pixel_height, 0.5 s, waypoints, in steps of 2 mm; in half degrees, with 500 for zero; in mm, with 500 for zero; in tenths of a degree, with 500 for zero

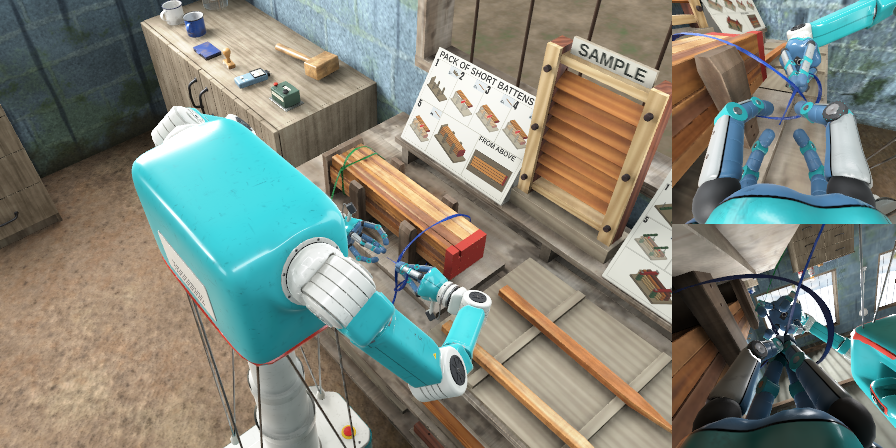R 98 1173 992, -73 6 68, -36 -88 -31, 0, tips 0 -5 125, 5 0 127, 0 6 128, -5 0 127. L 44 1178 1061, 79 21 -58, -30 -70 -65, 36, tips 0 25 123, 24 0 123, 0 -25 123, -25 0 123. Base. Camera 2093, -4 71 70, 100 6 0

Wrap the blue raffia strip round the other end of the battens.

R401267460t500517490i470500483m500469482r530500482 L389258449486525481501t500500499i500500500m500500500r500500500 B500500500
